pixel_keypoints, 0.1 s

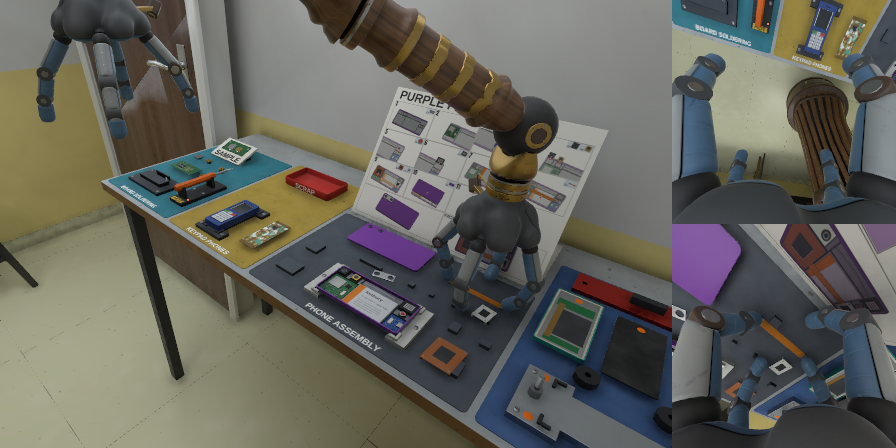R 248 109 695, -5 86 51, 74 37 -56, 90, tips 0 -55 179, 53 0 178, 0 55 179, -54 0 179. L -360 -197 672, -3 85 52, 93 -16 32, 195, tips 0 110 179, 110 0 179, 0 -110 179, -110 0 179. Camera 469, 3 -85 -53

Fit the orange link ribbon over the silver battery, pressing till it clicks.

R657504501t500500500i501500501m500500500r500500500 L268208500
